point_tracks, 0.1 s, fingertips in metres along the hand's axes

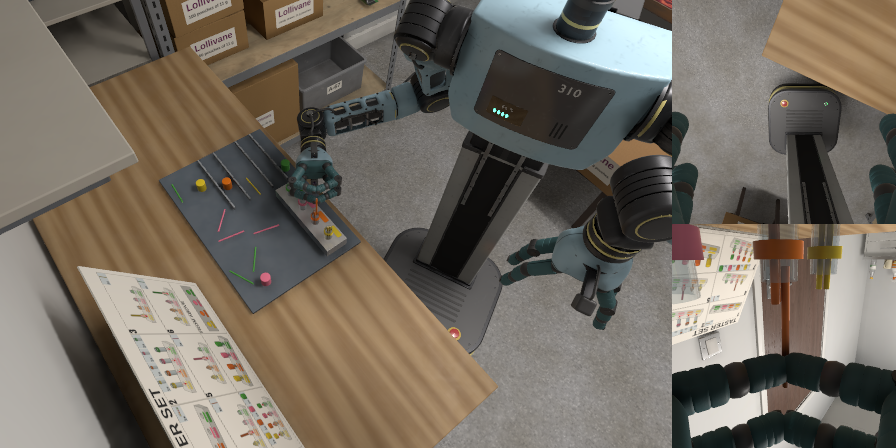R -43 -49 1013, 7 85 -53, 100 -4 7, 0, tips 19 -5 108, 19 6 109, -19 5 108, -19 -5 108. L 310 91 658, -4 53 85, -88 -42 22, 112, tips 19 66 131, 19 -66 131, -19 -66 131, -19 66 131. Base. Camera 965, 4 -53 -85
0: (312.9, 157.4, 1.076)
1: (310.7, 200.4, 1.012)
2: (320.0, 200.1, 1.013)
3 thumb: (0.019, -0.005, 0.108)
4 index: (0.019, 0.006, 0.109)
5 middle: (-0.019, 0.005, 0.108)
6 ring: (-0.019, -0.005, 0.108)
10: (600.0, 246.8, 0.556)
11: (510.5, 267.4, 0.673)
12: (602.8, 309.8, 0.643)
13 thumb: (0.019, 0.066, 0.131)
14 index: (0.019, -0.066, 0.131)
15 middle: (-0.019, -0.066, 0.131)
16 ring: (-0.019, 0.066, 0.131)
base: (0.000, 0.000, 0.000)

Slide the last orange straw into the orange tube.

0: (313.1, 159.4, 1.082)
1: (310.9, 202.3, 1.018)
2: (320.1, 202.0, 1.020)
3 thumb: (0.019, 0.006, 0.100)
4 index: (0.019, -0.010, 0.093)
5 middle: (-0.019, -0.010, 0.094)
6 ring: (-0.019, 0.010, 0.094)
10: (600.1, 246.9, 0.556)
11: (510.6, 267.4, 0.673)
12: (602.9, 309.9, 0.643)
